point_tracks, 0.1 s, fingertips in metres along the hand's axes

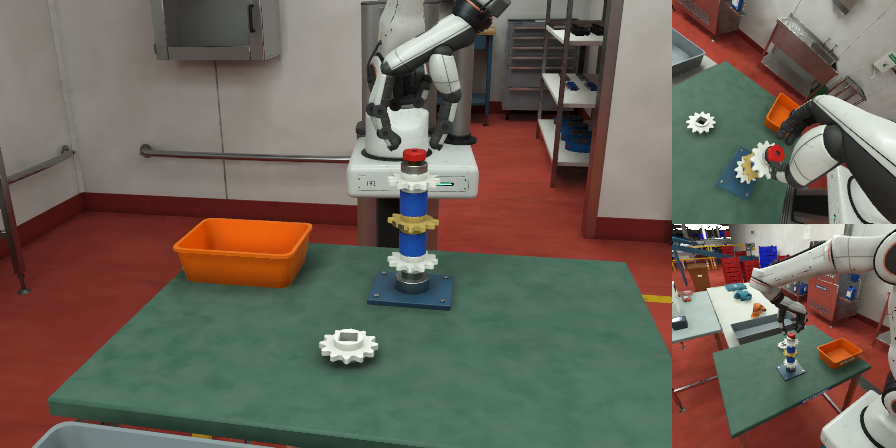R 127 -140 1053, 2 94 35, -98 -5 20, 46, tips 22 33 176, 34 100 178, 9 100 178, -14 57 94, -31 55 85. Base. Camera 517, -2 -94 -35
0: (415.4, 60.0, 1.012)
1: (434.6, 136.8, 1.047)
2: (393.4, 135.8, 1.060)
3 thumb: (0.022, 0.033, 0.176)
4 index: (0.034, 0.100, 0.178)
5 middle: (0.009, 0.100, 0.178)
6 ring: (-0.014, 0.057, 0.094)
7 little: (-0.031, 0.055, 0.085)
base: (0.000, 0.000, 0.000)

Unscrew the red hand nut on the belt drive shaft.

0: (415.4, 62.5, 1.013)
1: (434.5, 139.4, 1.046)
2: (393.5, 137.8, 1.063)
3 thumb: (0.022, 0.032, 0.177)
5 middle: (0.009, 0.099, 0.177)
7 little: (-0.030, 0.055, 0.085)
